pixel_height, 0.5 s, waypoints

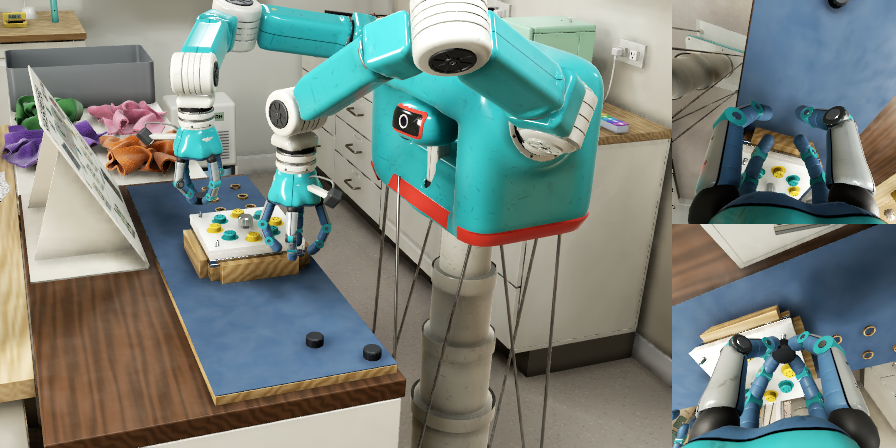R -219 546 1417, 1 100 1, 68 -1 73, 18, tips 0 -15 122, 15 0 122, 0 16 122, -16 0 122. L -48 551 1228, -1 100 1, -9 1 -100, 38, tips 0 26 123, 26 0 123, 0 -26 123, -26 0 123. Base. Camera 656, 1 39 92, 100 -3 0

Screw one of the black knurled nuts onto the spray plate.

R199194110500500500485t500515491i476500485m500477486r524500485 L310289086500474500495t500498500i498500500m500502500r502500500 B500500500
